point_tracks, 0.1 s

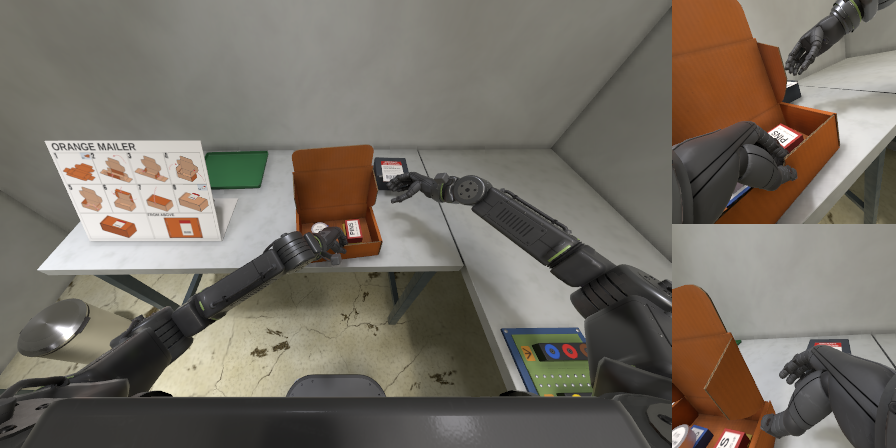R 164 -92 647, -80 37 46, -1 -79 61, 48, tips 13 9 105, 18 69 106, 4 70 105, -10 71 102, -23 72 92. L 21 71 635, 43 53 73, -23 84 -49, 0, tips 14 -35 104, 18 -46 106, 5 -42 105, -10 -37 101, -23 -40 92. Base. Head 0 52. Camera 1449, 0 -62 -78
0: (433.9, 171.4, 0.591)
1: (394.0, 199.9, 0.626)
2: (390.0, 183.2, 0.668)
3: (0.013, 0.009, 0.105)
4: (0.018, 0.069, 0.106)
5: (0.004, 0.070, 0.105)
6: (-0.010, 0.071, 0.102)
7: (-0.023, 0.072, 0.092)
10: (322.5, 225.7, 0.548)
11: (341.7, 251.2, 0.630)
12: (343.2, 244.8, 0.640)
13: (0.014, -0.035, 0.104)
14: (0.018, -0.046, 0.106)
15: (0.005, -0.042, 0.105)
16: (-0.010, -0.037, 0.101)
17: (-0.023, -0.040, 0.092)
base: (0.000, 0.000, 0.000)
head: (-0.001, 0.900)

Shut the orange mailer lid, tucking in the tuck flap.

0: (448.9, 162.9, 0.545)
1: (406.7, 196.1, 0.593)
2: (401.6, 177.2, 0.629)
3: (0.012, 0.009, 0.105)
4: (0.018, 0.070, 0.106)
7: (-0.023, 0.072, 0.091)
10: (323.0, 226.0, 0.549)
11: (342.1, 251.4, 0.631)
12: (343.6, 245.1, 0.641)
13: (0.013, -0.068, 0.085)
14: (0.016, -0.024, 0.094)
15: (0.004, -0.032, 0.099)
16: (-0.010, -0.036, 0.101)
